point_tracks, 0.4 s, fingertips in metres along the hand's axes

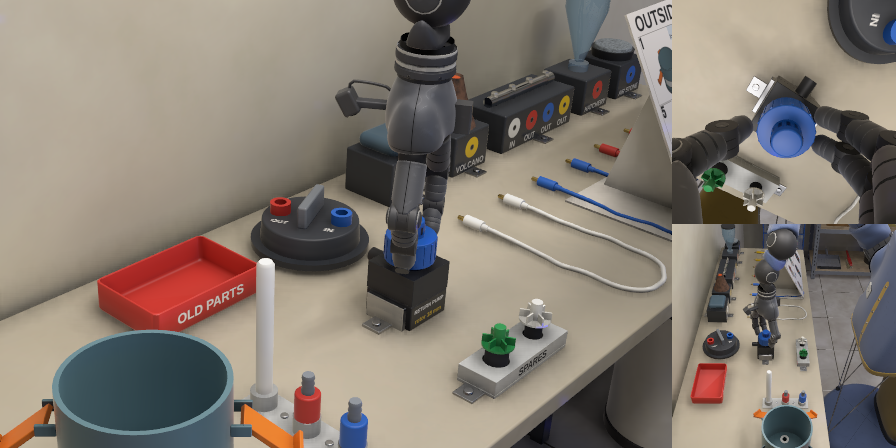R 79 11 1123, -4 89 46, 22 -44 87, 57, tips 0 -41 176, 15 38 178, -15 39 178. Camera 616, 4 -89 -46
0: (419.1, 127.0, 1.067)
1: (403.9, 250.2, 1.089)
2: (415.9, 217.0, 1.156)
3 thumb: (0.000, -0.041, 0.176)
4 index: (0.015, 0.038, 0.178)
5 middle: (-0.015, 0.039, 0.178)

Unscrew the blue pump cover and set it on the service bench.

0: (419.4, 126.8, 1.068)
1: (377.2, 240.9, 1.105)
2: (441.6, 224.6, 1.143)
3 thumb: (0.000, -0.044, 0.176)
4 index: (0.015, 0.041, 0.178)
5 middle: (-0.015, 0.042, 0.178)
